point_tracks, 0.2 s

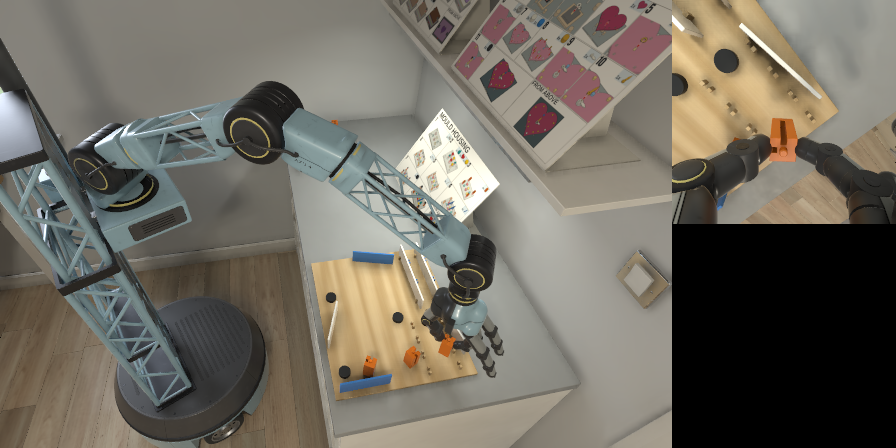R 270 273 939, 4 72 69, 84 34 -41, 20, tips 0 -23 175, 30 107 170, 0 20 177, -30 107 170. Camera 966, 1 -70 -71
0: (457.2, 309.2, 0.856)
1: (440.6, 334.2, 0.947)
2: (456.8, 342.0, 0.931)
3: (0.000, -0.023, 0.175)
4: (0.030, 0.107, 0.170)
5: (0.000, 0.020, 0.177)
6: (-0.030, 0.107, 0.170)

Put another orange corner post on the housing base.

0: (444.8, 281.6, 0.886)
1: (432.2, 309.8, 0.973)
2: (442.2, 314.0, 0.964)
3: (0.000, -0.011, 0.170)
4: (0.030, 0.099, 0.175)
5: (0.000, 0.001, 0.170)
6: (-0.030, 0.099, 0.175)
